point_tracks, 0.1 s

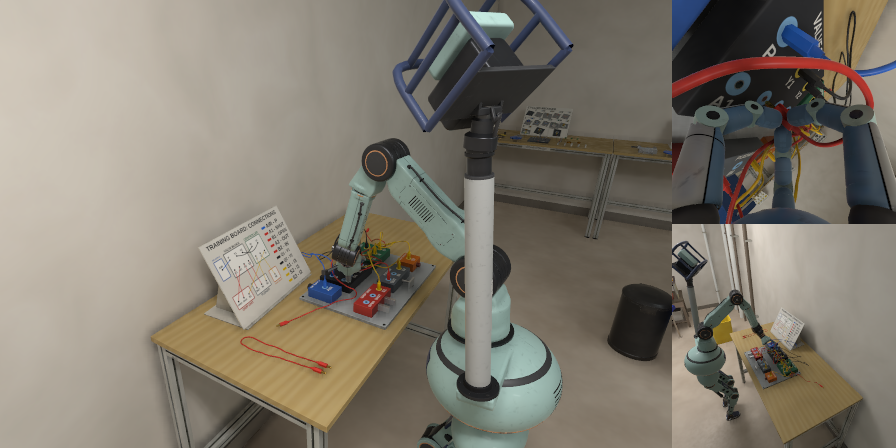R 53 161 1567, 8 28 96, 9 -96 28, 9, tips 0 -11 133, 12 5 133, -12 6 133. Base. Camera 1661, 0 -92 -39
0: (347.4, 260.0, 1.453)
1: (348.9, 270.2, 1.563)
2: (349.5, 262.5, 1.571)
3: (0.000, -0.011, 0.133)
4: (0.012, 0.005, 0.133)
5: (-0.012, 0.006, 0.133)
base: (0.000, 0.000, 0.000)

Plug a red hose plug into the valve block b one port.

0: (347.5, 261.1, 1.455)
1: (349.1, 270.8, 1.566)
2: (349.6, 263.9, 1.573)
4: (0.009, 0.006, 0.132)
5: (-0.009, 0.005, 0.132)
